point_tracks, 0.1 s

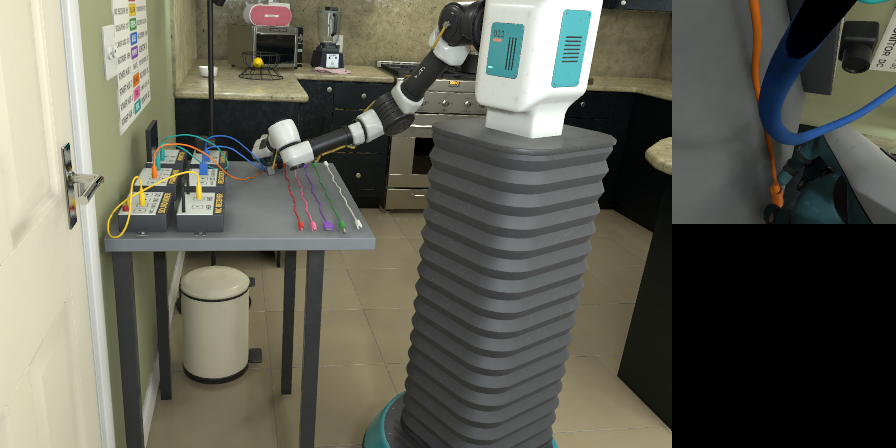R -190 -179 1849, 26 34 90, -93 -17 33, 10, tips 15 29 124, 15 65 125, 6 44 75, -10 41 66, -22 39 59. Base. Camera 1338, 6 -94 -34
0: (257.6, 146.0, 1.741)
1: (276.9, 164.7, 1.844)
2: (268.0, 163.4, 1.854)
3: (0.015, 0.029, 0.124)
4: (0.015, 0.065, 0.125)
5: (0.006, 0.044, 0.075)
6: (-0.010, 0.041, 0.066)
7: (-0.022, 0.039, 0.059)
base: (0.000, 0.000, 0.000)

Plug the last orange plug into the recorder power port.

0: (257.7, 146.6, 1.741)
1: (277.0, 165.3, 1.845)
2: (268.1, 163.9, 1.855)
3: (0.015, 0.028, 0.124)
6: (-0.010, 0.040, 0.065)
7: (-0.021, 0.039, 0.059)
